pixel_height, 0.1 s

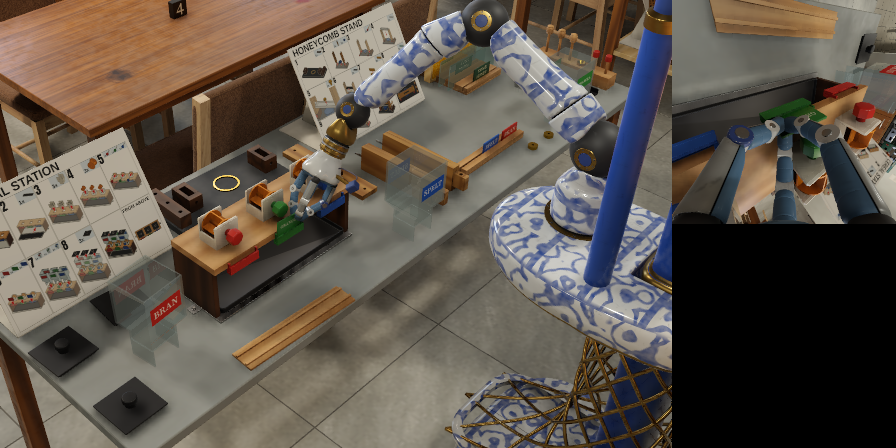R -63 1177 1530, -44 82 -37, -84 -52 -14, 0, tips 0 -5 147, 6 3 146, -9 7 147. Base. Camera 1342, 1 62 79, 100 -1 0

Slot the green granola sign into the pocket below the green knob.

R298214163500500497513t500517490i481489486m522486485
